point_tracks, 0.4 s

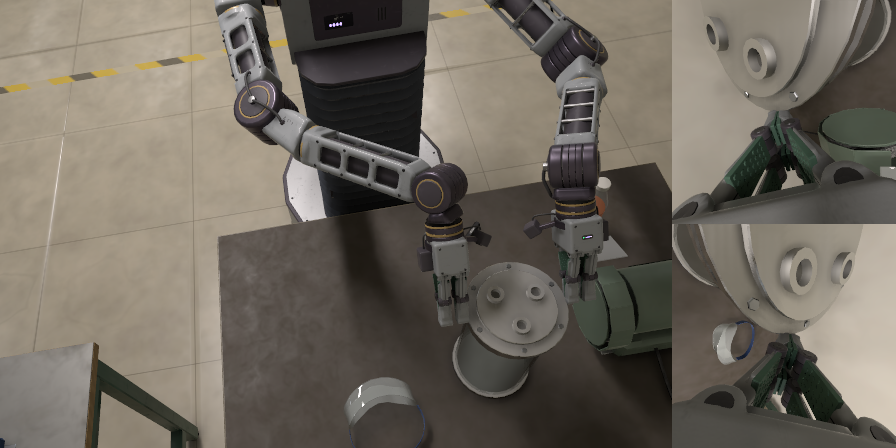R 207 160 1000, 15 95 27, 5 26 -96, 0. L 431 121 1004, 16 94 29, -5 -29 96, 0. Camera 1294, -9 -51 -86
0: (445.5, 249.7, 0.968)
1: (451.0, 311.2, 1.009)
2: (453.9, 315.9, 0.990)
10: (575.3, 227.4, 0.970)
11: (575.3, 288.9, 1.014)
12: (580.5, 293.4, 0.995)

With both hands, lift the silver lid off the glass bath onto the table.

0: (449.6, 243.1, 0.968)
1: (457.9, 304.5, 1.009)
2: (460.9, 309.1, 0.989)
10: (564.6, 225.1, 0.970)
11: (562.1, 287.5, 1.013)
12: (566.9, 291.9, 0.994)
